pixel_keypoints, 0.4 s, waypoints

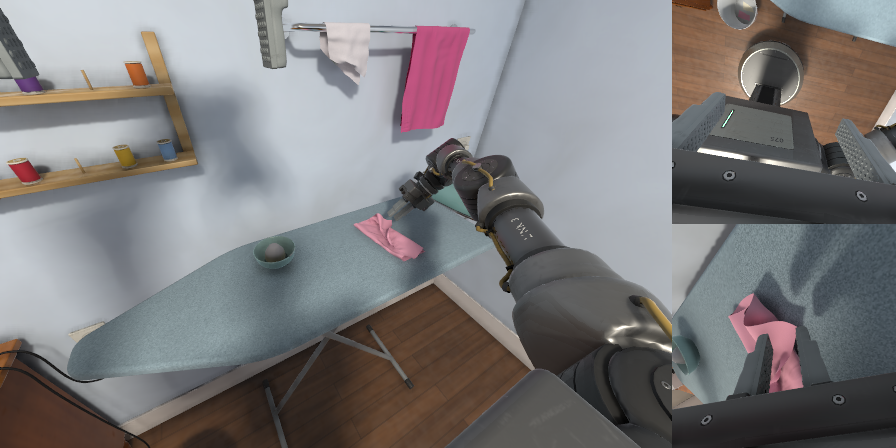R 197 -31 850, -63 62 46, 75 36 55, 24. L -93 -94 133, 0 81 58, 88 -28 39, 110. Camera 1391, 0 -81 -58

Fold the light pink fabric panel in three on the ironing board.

R581458508549488508557495508 L136028497
